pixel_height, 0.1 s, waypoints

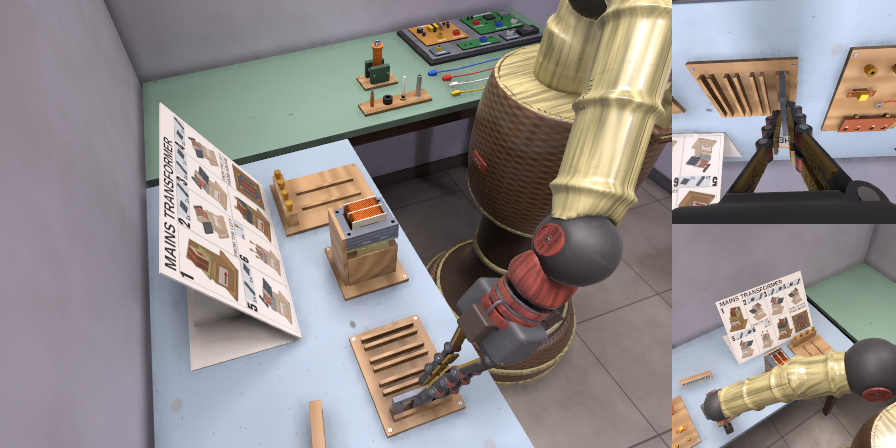R 105 598 239, -45 88 -15, 32 0 -95, 8. Base. Camera 680, -4 73 68, 100 6 0

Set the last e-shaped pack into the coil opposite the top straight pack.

R434370114500500500493 B500500500
